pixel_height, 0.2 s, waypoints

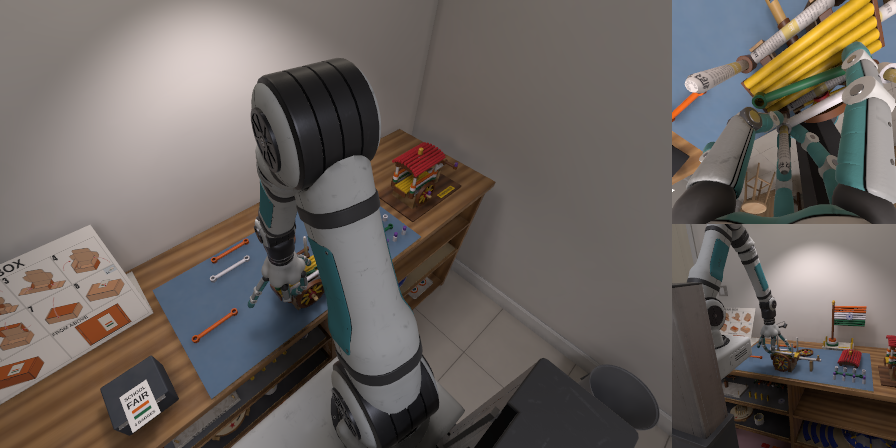R -127 762 452, 0 100 0, 68 0 -73, 14, tips 0 -15 147, 95 -31 143, 9 13 147, -9 12 147, -96 -31 143. Base. Camera 887, 0 74 67, 100 0 0

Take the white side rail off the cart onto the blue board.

R287289126500500500486t500509495i497502502m495493496r504493496l500500499 B500500500
